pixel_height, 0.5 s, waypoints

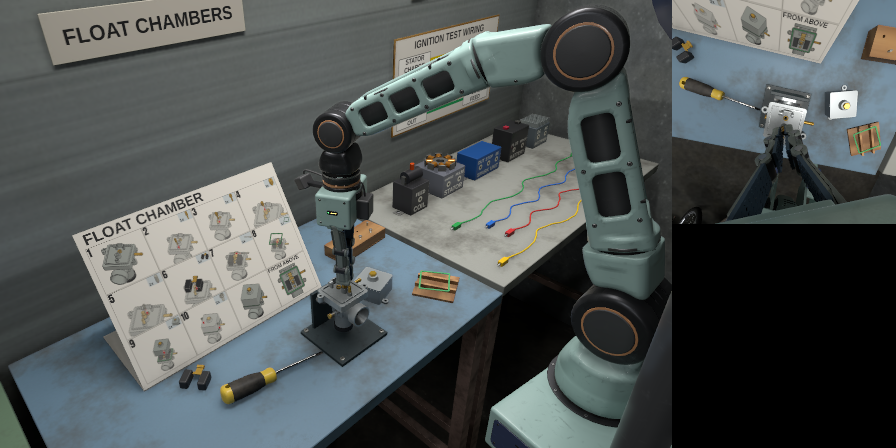R 0 561 756, 1 100 0, 34 0 94, 6. Base. Camera 719, -1 52 86, 100 3 0

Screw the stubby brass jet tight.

R343271157501622500494
